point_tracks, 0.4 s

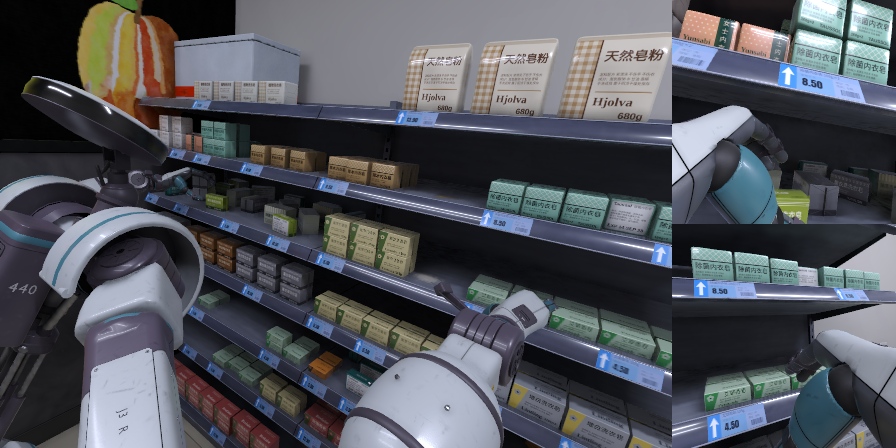R 336 197 689, 15 43 89, 90 -43 6, 119, tips 21 -14 152, 30 130 154, 6 130 154. L -556 -147 1445, 83 51 22, -30 74 -60, 75, tips 22 -10 153, 30 -106 155, 5 -106 155. Base. Camera 1501, 10 -96 -26
0: (520.7, 308.0, 0.582)
1: (470.7, 335.6, 0.685)
2: (530.5, 304.8, 0.693)
3: (0.021, -0.014, 0.152)
4: (0.030, 0.130, 0.154)
5: (0.006, 0.130, 0.154)
10: (178.0, 172.9, 1.418)
11: (198.3, 196.1, 1.416)
12: (210.1, 180.9, 1.474)
13: (0.022, -0.010, 0.153)
14: (0.030, -0.106, 0.155)
15: (0.005, -0.106, 0.155)
base: (0.000, 0.000, 0.000)

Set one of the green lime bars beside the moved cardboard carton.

0: (521.0, 308.2, 0.581)
1: (470.8, 335.8, 0.684)
2: (530.7, 305.0, 0.692)
5: (0.006, 0.130, 0.155)
10: (186.3, 169.6, 1.449)
11: (202.3, 195.3, 1.449)
12: (215.8, 182.0, 1.510)
